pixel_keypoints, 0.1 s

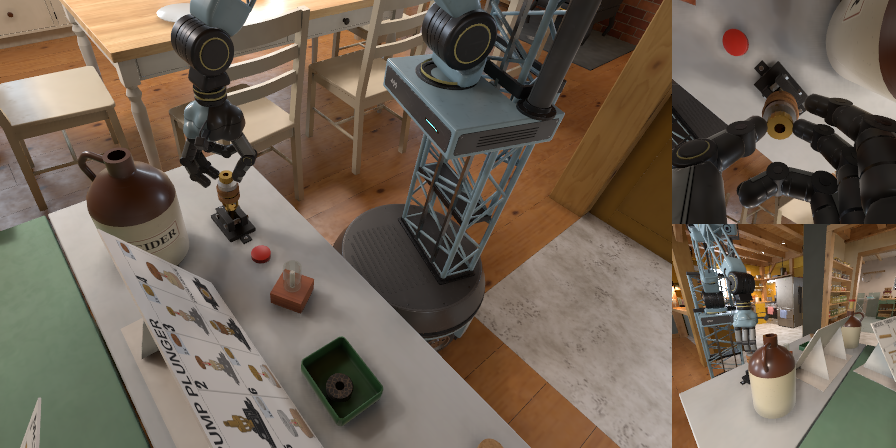R -247 -115 922, -7 69 72, -99 -12 3, 27, tips 0 -31 175, 30 30 178, 0 19 177, -30 -25 119. Camera 767, 7 -69 -72

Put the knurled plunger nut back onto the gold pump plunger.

R379350500394424497382417503t500504499i500500500m500492497r500500500
